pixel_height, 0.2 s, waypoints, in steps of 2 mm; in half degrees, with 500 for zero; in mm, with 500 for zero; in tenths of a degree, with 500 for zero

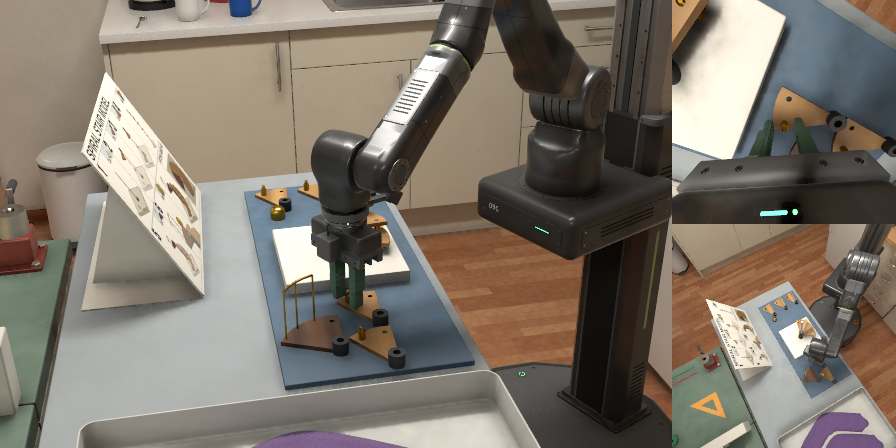R -4 683 1151, 0 100 1, 65 0 -76, 30. Base. Camera 1572, -1 44 90, 100 3 0

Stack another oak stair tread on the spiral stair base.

R347294444500500500470 B500500500
